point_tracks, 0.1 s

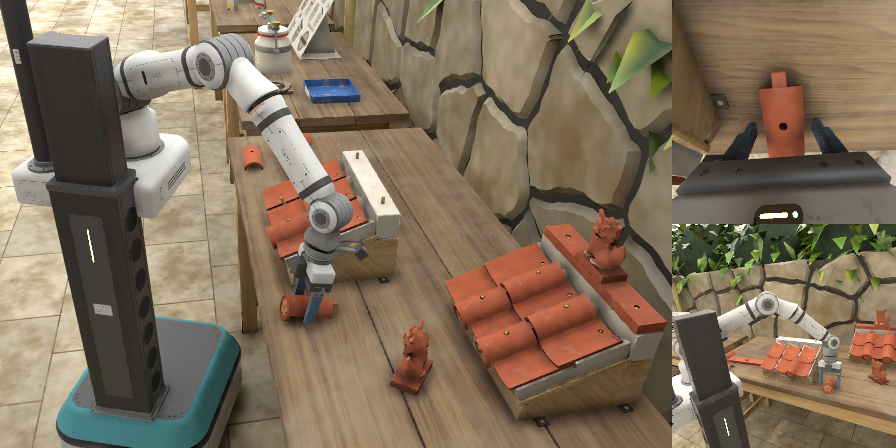R -67 170 1339, -25 85 45, 29 51 -81, 78. Base. Camera 880, 4 -85 -53
0: (316.9, 256.4, 1.285)
1: (297.5, 289.8, 1.379)
2: (309.2, 318.5, 1.300)
base: (0.000, 0.000, 0.000)

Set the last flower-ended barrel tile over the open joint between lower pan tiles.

0: (316.9, 256.2, 1.285)
1: (299.3, 293.9, 1.366)
2: (307.4, 313.7, 1.312)
